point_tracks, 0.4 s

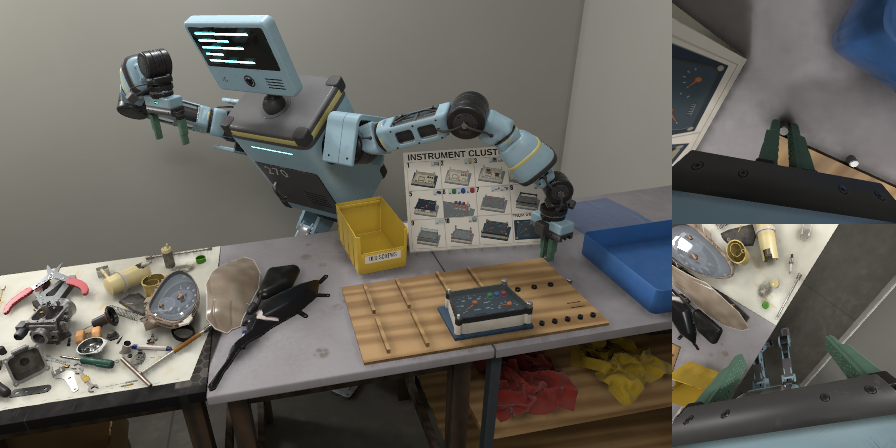R -475 -250 1468, 7 89 46, -81 -22 55, 110. L 597 88 1439, 6 89 45, 40 39 -83, 13. Base. Camera 792, -7 -89 -46
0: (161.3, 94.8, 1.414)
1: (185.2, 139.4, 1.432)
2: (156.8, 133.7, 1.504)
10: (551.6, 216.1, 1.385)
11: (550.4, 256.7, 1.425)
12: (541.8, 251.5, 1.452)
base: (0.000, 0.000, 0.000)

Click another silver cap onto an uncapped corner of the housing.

10: (550.4, 204.5, 1.354)
11: (547.3, 245.4, 1.400)
12: (542.5, 242.1, 1.417)
